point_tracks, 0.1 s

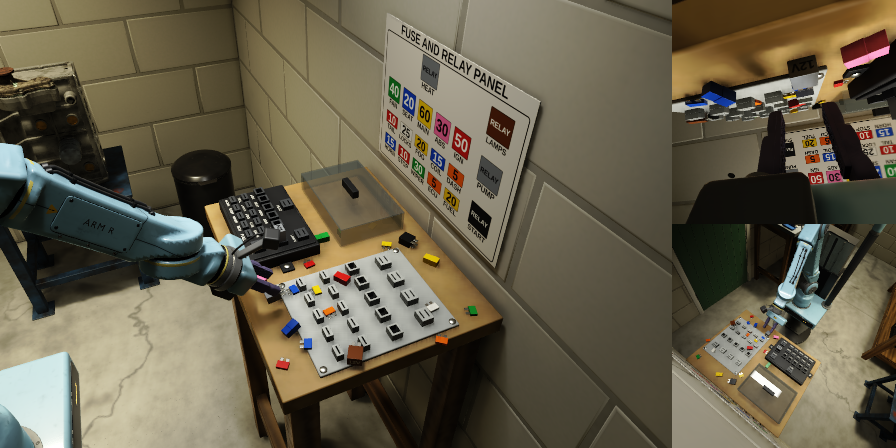R -107 105 837, 64 38 66, -39 -59 71, 33. Base. Camera 1509, 0 -78 -63
0: (212.0, 262.8, 0.757)
1: (275.1, 297.4, 0.818)
2: (265.7, 275.9, 0.855)
base: (0.000, 0.000, 0.000)

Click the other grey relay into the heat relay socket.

0: (211.6, 264.0, 0.759)
1: (275.2, 298.1, 0.819)
2: (265.6, 277.0, 0.857)
